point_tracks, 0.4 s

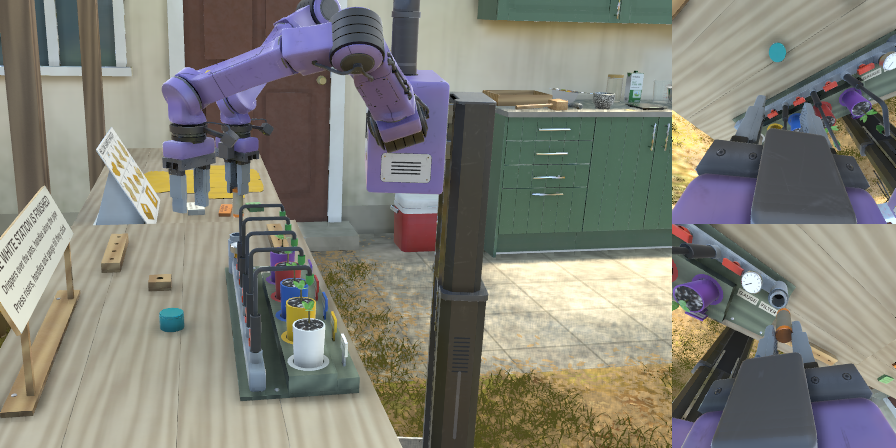R -231 -84 1748, -2 96 29, -81 -18 56, 24. L -279 -40 1427, -2 96 28, 52 -22 83, 51. Base. Camera 626, 2 -96 -28
0: (235.8, 136.8, 1.713)
1: (243.7, 188.8, 1.736)
2: (230.0, 185.9, 1.760)
10: (188.0, 139.9, 1.393)
11: (202.2, 198.3, 1.456)
12: (176.9, 205.8, 1.397)
base: (0.000, 0.000, 0.000)

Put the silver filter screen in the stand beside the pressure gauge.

0: (234.3, 150.6, 1.709)
1: (241.7, 202.5, 1.731)
2: (228.6, 199.8, 1.753)
10: (188.0, 139.7, 1.394)
11: (202.2, 198.0, 1.457)
12: (177.0, 205.5, 1.398)
